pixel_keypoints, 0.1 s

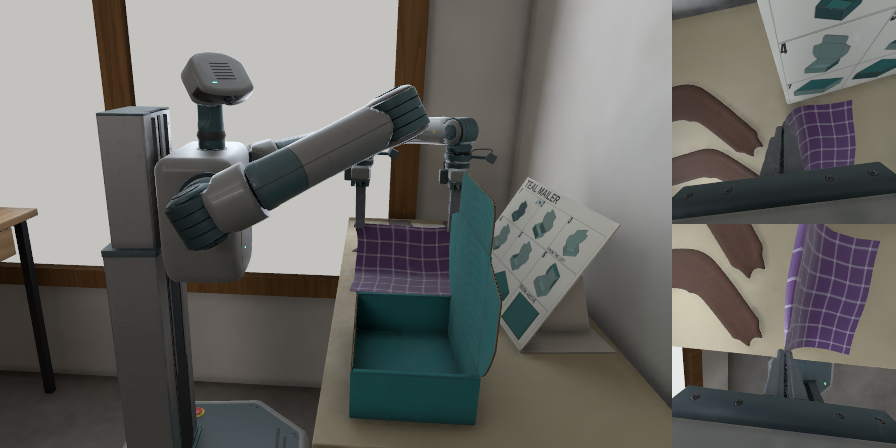R 67 -2 1382, -1 96 29, -11 29 -95, 3. L 317 9 1358, -1 96 29, -11 29 -95, 3. Base. Camera 1324, 1 -96 -29

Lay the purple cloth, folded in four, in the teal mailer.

R524437493523499491523501496 L619442493615508496615505490 B500500500
